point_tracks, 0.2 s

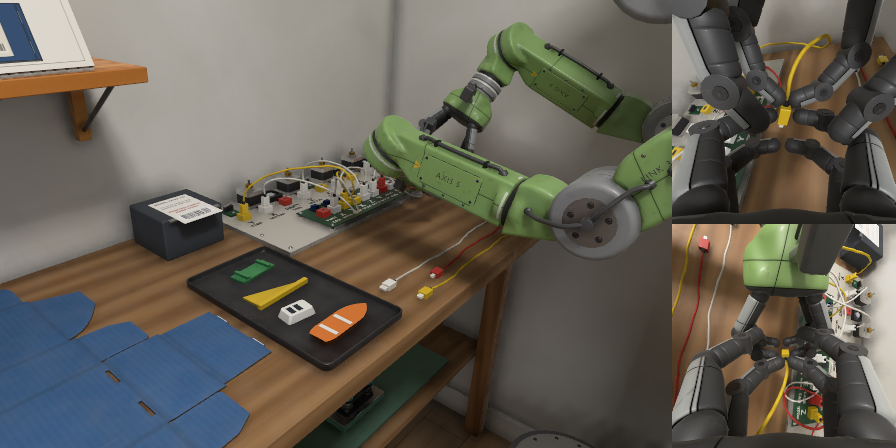R 185 -127 985, -59 80 13, -76 -60 26, 37, tips 19 -30 146, 18 23 146, -18 10 143, -18 -6 142. L 174 -91 1020, 34 11 93, 82 45 -35, 14, tips 19 16 130, 18 -15 131, -18 -11 130, -18 9 130. Base. Camera 416, 1 -91 -41
0: (468.8, 106.1, 0.970)
1: (442.4, 165.8, 0.978)
2: (418.6, 149.3, 0.993)
3: (0.019, -0.030, 0.146)
4: (0.018, 0.023, 0.146)
5: (-0.018, 0.010, 0.143)
6: (-0.018, -0.006, 0.142)
10: (409.6, 164.4, 0.908)
11: (429.1, 181.3, 1.014)
12: (414.0, 174.1, 1.026)
13: (0.019, 0.016, 0.130)
14: (0.018, -0.015, 0.131)
15: (-0.018, -0.011, 0.130)
16: (-0.018, 0.009, 0.130)
base: (0.000, 0.000, 0.000)

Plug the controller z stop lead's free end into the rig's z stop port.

0: (468.8, 106.2, 0.970)
1: (442.6, 166.0, 0.978)
2: (418.5, 149.2, 0.993)
3: (0.019, -0.031, 0.147)
4: (0.018, 0.023, 0.147)
5: (-0.018, -0.007, 0.134)
6: (-0.018, 0.011, 0.132)
10: (409.8, 164.3, 0.908)
11: (433.3, 183.2, 1.011)
12: (410.0, 172.2, 1.030)
13: (0.019, 0.025, 0.131)
14: (0.018, -0.023, 0.130)
15: (-0.018, -0.021, 0.130)
16: (-0.018, 0.020, 0.130)
